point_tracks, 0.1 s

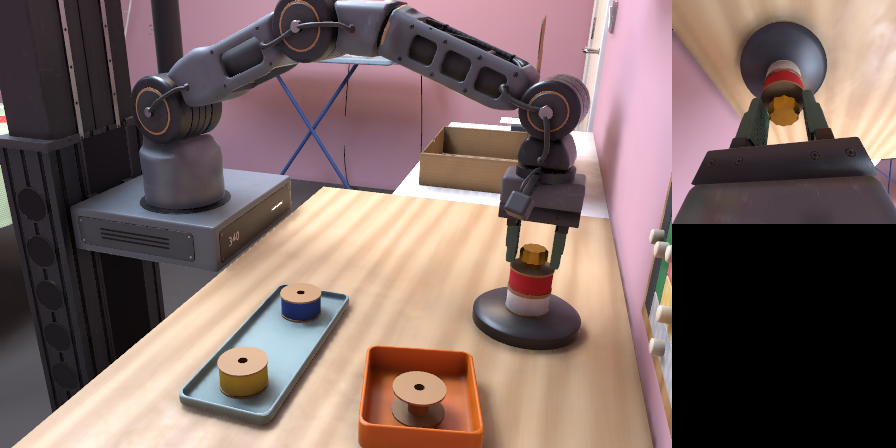R 257 36 783, -1 93 37, -93 -15 35, 43. Base. Camera 426, 0 -93 -37
0: (545.7, 161.5, 0.738)
1: (558.7, 255.0, 0.772)
2: (508.1, 247.1, 0.794)
base: (0.000, 0.000, 0.000)

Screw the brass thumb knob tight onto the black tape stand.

0: (546.1, 161.7, 0.737)
1: (557.6, 251.7, 0.782)
2: (508.4, 250.4, 0.784)
